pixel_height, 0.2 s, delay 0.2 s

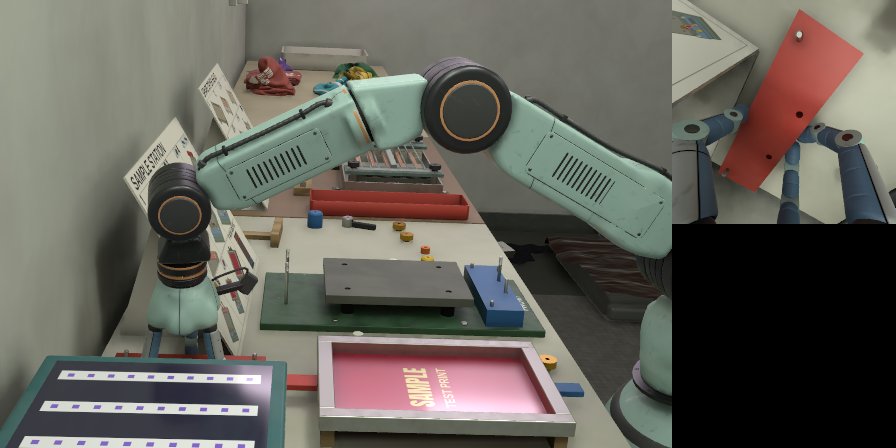R -169 539 1032, 0 99 17, 4 17 -98, 45, tips 0 -50 146, 10 18 141, -10 18 140. Base. Camera 561, 1 30 95, 100 -5 0

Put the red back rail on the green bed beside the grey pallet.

R193354053501503500485t500532492i489481491m510482492 B500500500
